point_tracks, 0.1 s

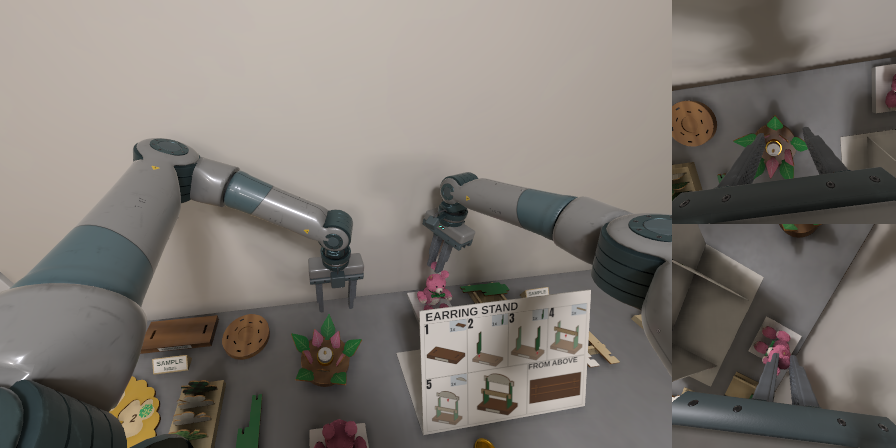R 297 123 772, 0 80 60, -47 -52 71, 19. L 0 220 706, 0 80 60, 99 -9 11, 69. Base. Camera 750, 0 -80 -60
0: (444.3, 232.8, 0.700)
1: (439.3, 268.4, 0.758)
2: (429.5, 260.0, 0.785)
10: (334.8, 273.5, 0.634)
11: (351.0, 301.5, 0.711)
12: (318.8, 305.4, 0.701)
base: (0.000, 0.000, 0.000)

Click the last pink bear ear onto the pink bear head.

0: (441.5, 240.3, 0.717)
1: (434.5, 272.3, 0.781)
2: (429.6, 268.0, 0.796)
10: (334.9, 273.5, 0.634)
11: (351.1, 301.5, 0.711)
12: (318.8, 305.3, 0.701)
